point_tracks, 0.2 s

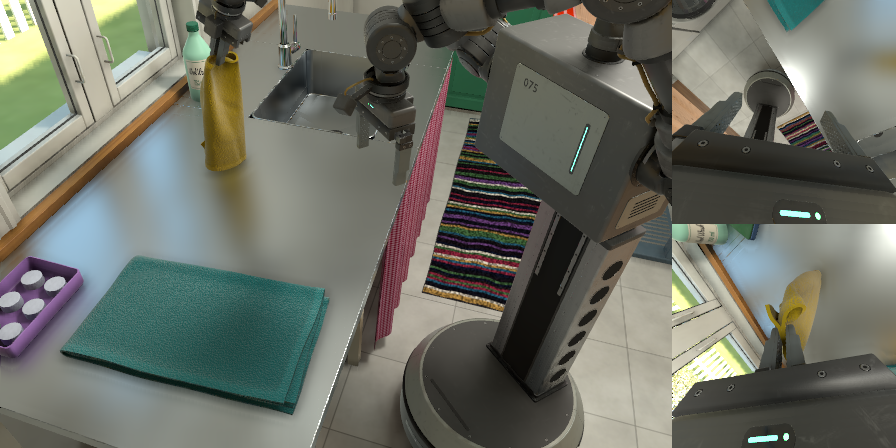R -264 -372 1181, -33 54 77, 78 61 -10, 8. L 75 -111 899, -1 74 67, -46 -60 66, 110. Camera 821, 1 -74 -67
0: (225.5, 10.1, 1.089)
1: (211.6, 52.5, 1.183)
2: (221.1, 59.7, 1.180)
10: (384.1, 93.3, 0.818)
11: (360.5, 138.4, 0.941)
12: (400.1, 178.2, 0.856)

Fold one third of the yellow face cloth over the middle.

0: (238.1, 30.8, 1.103)
1: (224.7, 72.5, 1.196)
2: (233.0, 78.6, 1.193)
10: (384.0, 93.3, 0.818)
11: (360.4, 138.4, 0.941)
12: (399.9, 178.1, 0.856)
